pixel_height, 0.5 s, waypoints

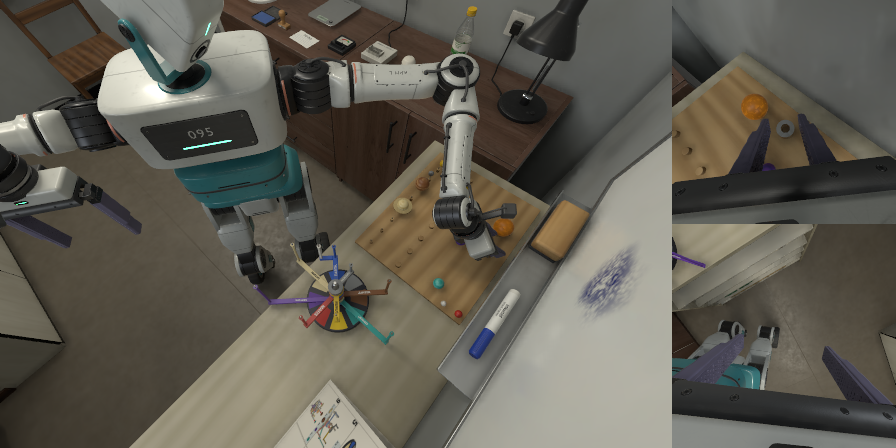R -493 510 262, 0 100 0, -98 0 -19, 128. L 370 717 315, 64 76 8, 11 0 -99, 46. Base. Camera 785, -4 88 47, 100 5 0

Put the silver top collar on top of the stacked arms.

R098233275 L495244058500503497500 B500500500
